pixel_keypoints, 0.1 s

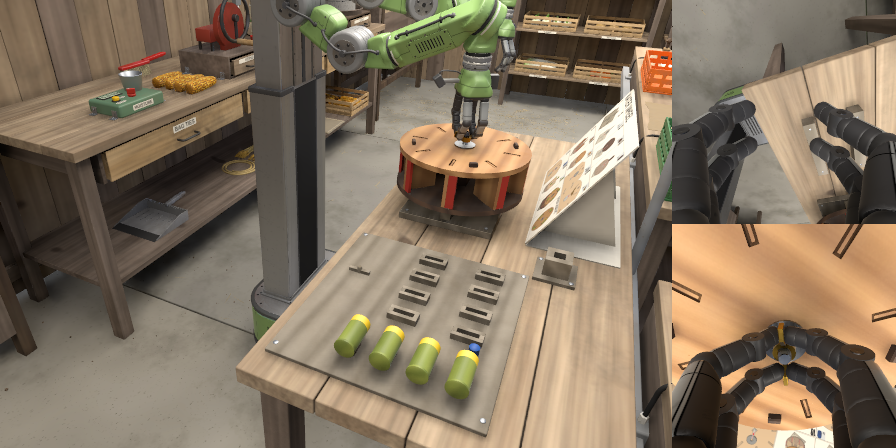R 301 -209 1161, 0 86 51, -8 -51 86, 0, tips 18 -9 144, 18 6 143, -18 8 143, -18 -7 143. L 518 -525 1677, -11 90 43, 70 37 -61, 50, tips 18 33 147, 18 -33 147, -18 -33 146, -18 33 147. Base. Camera 1414, 1 -86 -52

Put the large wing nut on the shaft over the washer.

R636287500630368498627362503t500499500i500502501m500502501r500499501 L662207500664268498643261502t500500500m500500500r500500500 B500500500
